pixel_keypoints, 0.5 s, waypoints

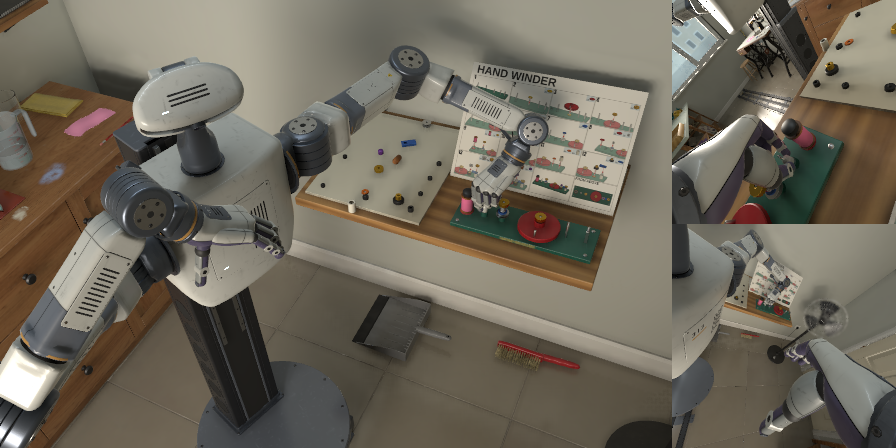R -153 56 1006, 8 71 70, 83 -44 35, 96, tips 15 -12 123, 21 106 124, 4 106 125, -13 107 122, -28 104 102. L 366 -45 1635, 6 73 68, 86 -39 34, 2, tips 15 -34 124, 16 -57 125, 7 -45 63, -10 -43 56, -22 -42 51. Base. Camera 1186, -9 -71 -70

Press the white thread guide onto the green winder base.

R383468500t500500500 L651419504649474503644477505t506463481i508537478m500500500r500500500l501501501 B500500500
